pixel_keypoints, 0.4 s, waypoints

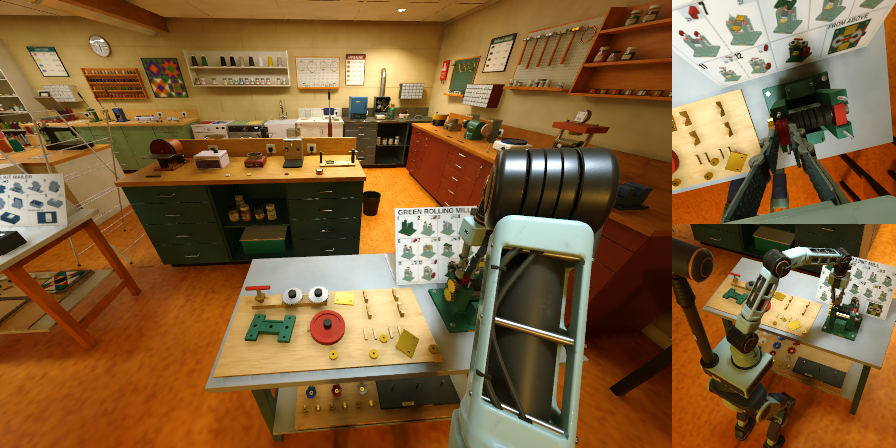R 399 146 690, 0 84 54, 100 -4 5, 20. Base. Camera 678, 0 -84 -54

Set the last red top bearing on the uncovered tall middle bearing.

R639530516621575515631575514 B500500500
